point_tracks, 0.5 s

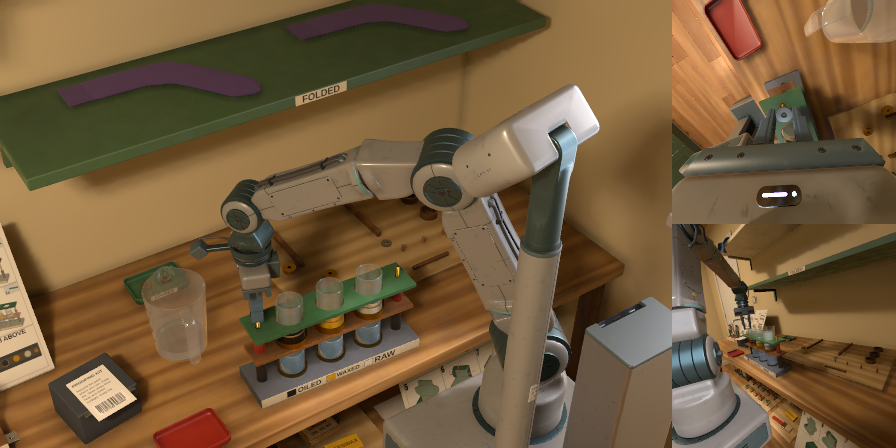R -140 150 1687, 1 80 60, -20 -59 78, 23. Base. Camera 1328, -1 -80 -60
0: (250.6, 255.3, 1.615)
1: (256.8, 316.6, 1.670)
2: (253.4, 300.5, 1.704)
base: (0.000, 0.000, 0.000)

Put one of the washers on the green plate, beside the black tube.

0: (250.9, 261.6, 1.623)
1: (256.9, 321.2, 1.681)
2: (254.0, 307.3, 1.710)
